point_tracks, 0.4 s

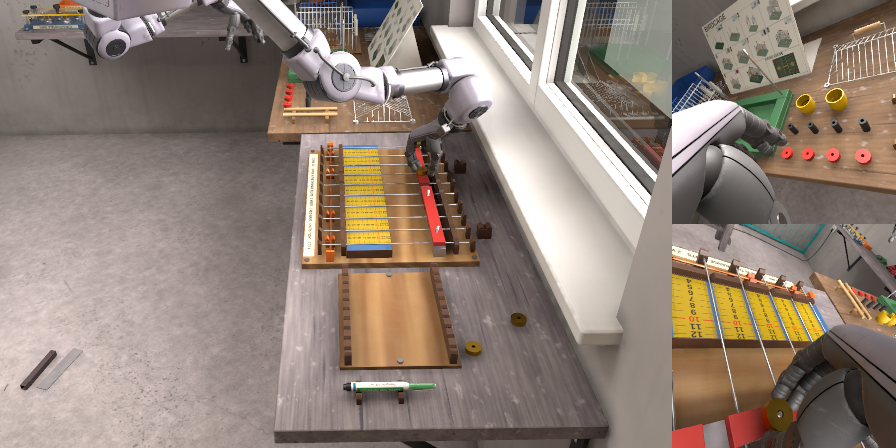R 207 -132 1503, 3 84 54, -72 -36 60, 25, tips 14 26 125, 22 67 125, 5 66 125, -12 43 56, -28 41 51. L -274 -541 1898, 1 84 54, -76 35 -54, 96, tips 15 12 123, 26 -105 124, 5 -106 125, -16 -106 122, -40 -102 103. Base. Camera 743, -1 -85 -53
0: (424.7, 120.3, 1.439)
1: (430.0, 170.4, 1.490)
2: (414.7, 164.6, 1.517)
3: (0.014, 0.026, 0.125)
4: (0.022, 0.067, 0.125)
5: (0.005, 0.066, 0.125)
6: (-0.012, 0.043, 0.056)
7: (-0.028, 0.041, 0.051)
10: (239.6, 0.9, 1.833)
11: (226.7, 46.2, 1.867)
12: (259.3, 38.4, 1.929)
13: (0.015, 0.012, 0.123)
14: (0.026, -0.105, 0.124)
15: (0.005, -0.106, 0.125)
16: (-0.016, -0.106, 0.122)
17: (-0.040, -0.102, 0.103)
base: (0.000, 0.000, 0.000)

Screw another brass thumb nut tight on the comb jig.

0: (424.7, 119.6, 1.438)
1: (430.7, 168.6, 1.494)
2: (412.9, 165.1, 1.510)
4: (0.022, 0.065, 0.124)
10: (239.4, 1.0, 1.833)
11: (226.6, 46.3, 1.866)
12: (259.2, 38.6, 1.929)
